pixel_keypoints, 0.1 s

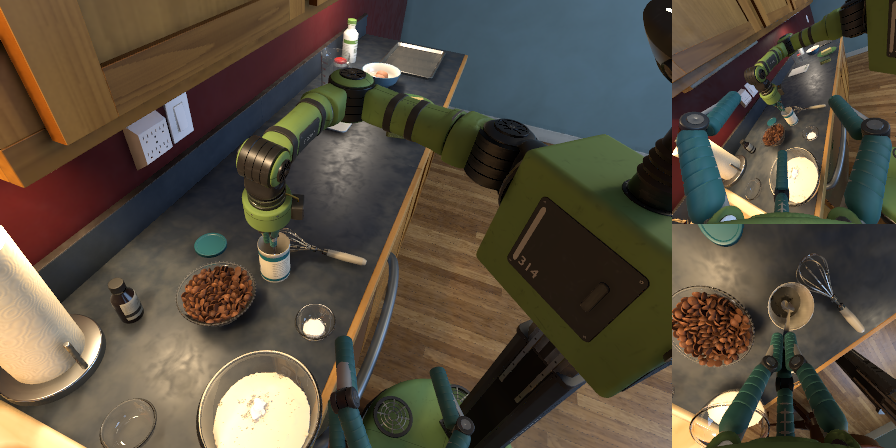R -129 29 752, -9 53 84, 50 -71 50, 4. L 31 128 328, -7 -64 76, 100 1 10, 102. Camera 1617, 7 -72 -69

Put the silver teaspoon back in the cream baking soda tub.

R432480519432534518438525514 L561913499
